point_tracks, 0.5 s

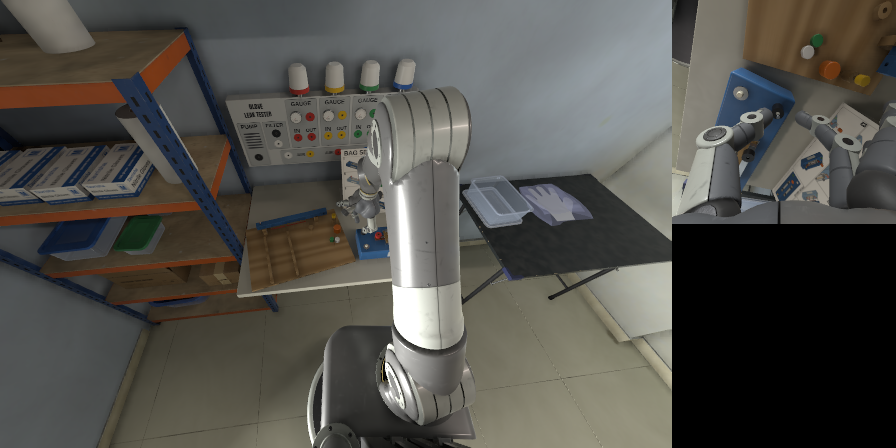R 100 0 908, -4 57 82, -51 -72 47, 30, tips 0 -28 176, 30 124 157, 0 26 178, -30 124 157. Base. Camera 1683, 0 -61 -79
0: (364.5, 203.5, 0.809)
1: (363.9, 227.5, 0.896)
2: (356.7, 218.4, 0.919)
3: (0.000, -0.028, 0.176)
4: (0.030, 0.124, 0.157)
5: (0.000, 0.026, 0.178)
6: (-0.030, 0.124, 0.157)
base: (0.000, 0.000, 0.000)

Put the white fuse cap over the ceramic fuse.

0: (345.4, 206.8, 0.826)
1: (343.9, 231.6, 0.907)
2: (345.2, 221.1, 0.938)
3: (0.000, -0.029, 0.176)
5: (0.000, 0.027, 0.178)
